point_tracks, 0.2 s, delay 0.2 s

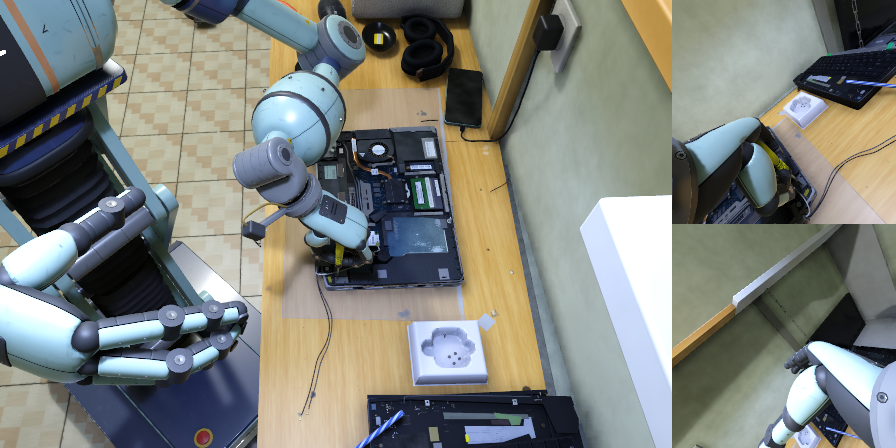R -108 23 369, 68 -37 63, 67 67 -34, 96, tips 15 -12 123, 21 106 124, 4 106 125, -13 107 122. L 7 59 844, -1 56 83, -99 -14 9, 1, tips 18 -34 106, 19 -56 108, 7 -45 63, -10 -43 56. Camera 814, 1 -55 -84
0: (-19.5, 347.4, 0.293)
1: (128.7, 200.6, 0.388)
2: (226.7, 319.2, 0.349)
3: (0.015, -0.012, 0.123)
4: (0.021, 0.106, 0.124)
5: (0.004, 0.106, 0.125)
6: (-0.013, 0.107, 0.122)
10: (340.9, 217.0, 0.745)
11: (333.0, 260.5, 0.845)
12: (346.3, 262.5, 0.843)
13: (0.018, -0.034, 0.106)
14: (0.019, -0.056, 0.108)
15: (0.007, -0.045, 0.063)
16: (-0.010, -0.043, 0.056)

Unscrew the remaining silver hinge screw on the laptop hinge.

0: (-17.8, 347.9, 0.293)
1: (129.8, 201.0, 0.388)
2: (227.9, 319.6, 0.350)
10: (330.0, 200.4, 0.766)
11: (330.6, 255.5, 0.854)
12: (343.3, 256.1, 0.851)
13: (0.018, -0.038, 0.104)
14: (0.019, -0.052, 0.106)
